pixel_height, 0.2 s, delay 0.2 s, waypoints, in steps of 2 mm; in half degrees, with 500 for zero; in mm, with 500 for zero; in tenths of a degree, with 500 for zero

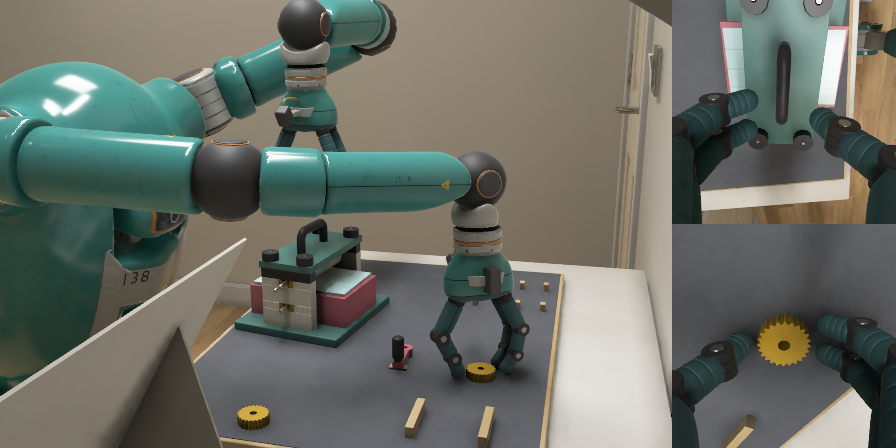R 173 455 950, 3 100 -8, 95 0 31, 44, tips 0 -31 145, 12 31 147, -12 30 147. L -44 272 1164, 0 100 -1, -89 1 46, 35, tips 0 27 146, 12 -26 147, -12 -26 146. Base. Camera 1285, -1 27 96, 100 2 0

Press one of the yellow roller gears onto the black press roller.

R479362415500499500491t500505500i500495500m500495500 L309188506500499501501t500500500i500500500m500500500 B500500500
